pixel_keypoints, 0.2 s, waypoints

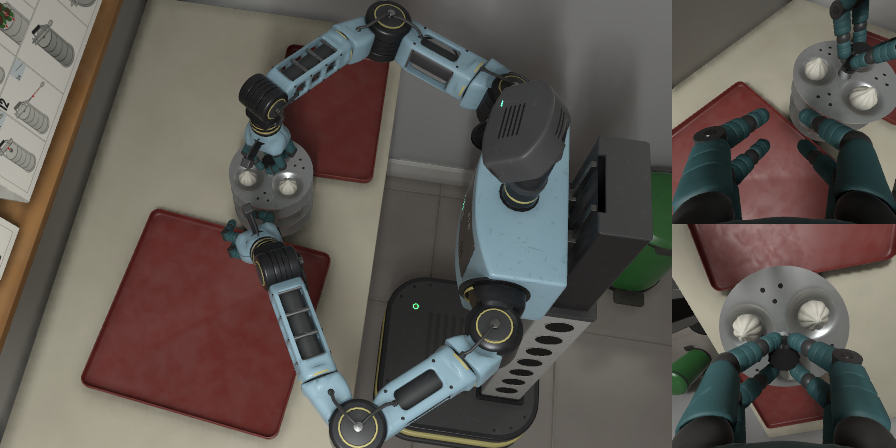R -135 -130 1648, -2 43 90, -91 -38 16, 4, tips 19 -9 130, 19 11 130, -19 14 131, -19 -13 130. L -176 8 1592, -35 -31 89, 89 -39 21, 28, tips 19 22 131, 19 -22 131, -19 -23 131, -19 23 131. Base. Camera 2390, 3 -44 -90

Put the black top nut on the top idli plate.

R430357501436410500432399502t499508497i500488495m500486495r500513495 L427535500421498500400511500t500500500i500500500m500500500r500500500 B500500500
